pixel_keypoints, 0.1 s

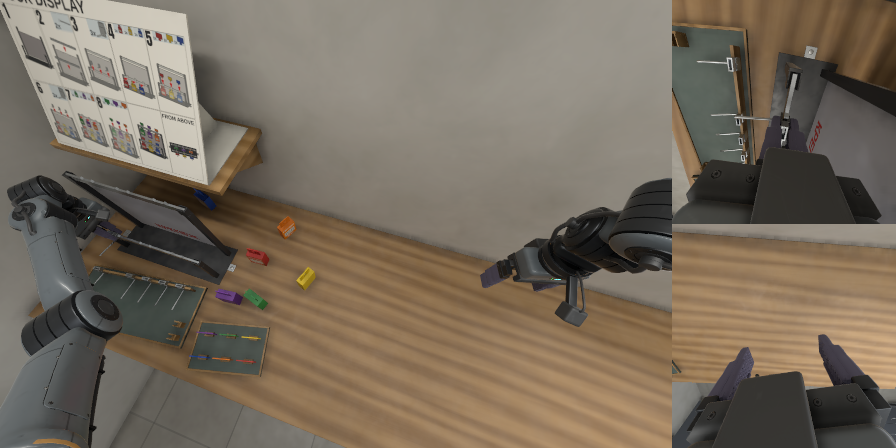R 364 119 526, 0 47 88, 100 6 -3, 94. L -666 28 759, 1 45 89, 31 -85 42, 12. Head 4 62. Camera 826, 0 -47 -88

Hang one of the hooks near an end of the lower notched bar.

R718555500646581500702587500 L241484502280509499275518506
